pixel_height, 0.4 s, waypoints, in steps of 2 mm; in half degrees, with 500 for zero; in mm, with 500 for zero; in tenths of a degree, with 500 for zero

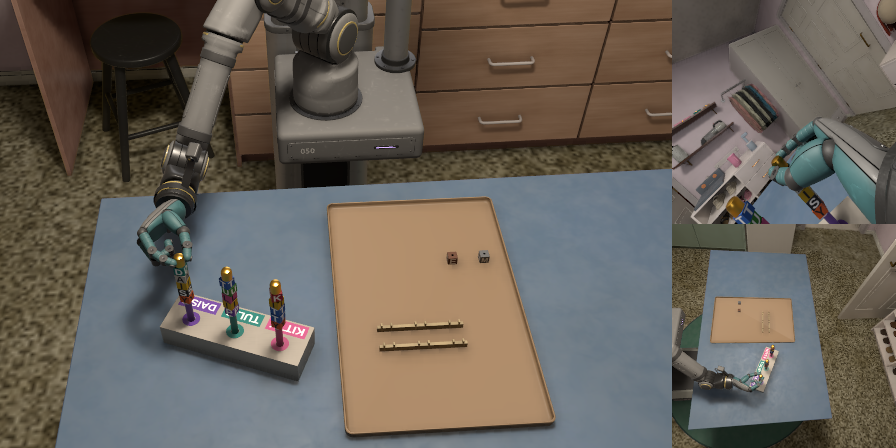R -222 834 750, 57 3 -82, -82 -1 -57, 3, tips 12 28 104, 14 50 105, 6 36 60. Base. Camera 1852, 0 71 70, 100 0 0

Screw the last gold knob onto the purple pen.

R181257508502589498497t502508498i501490497m500500495 B500500500
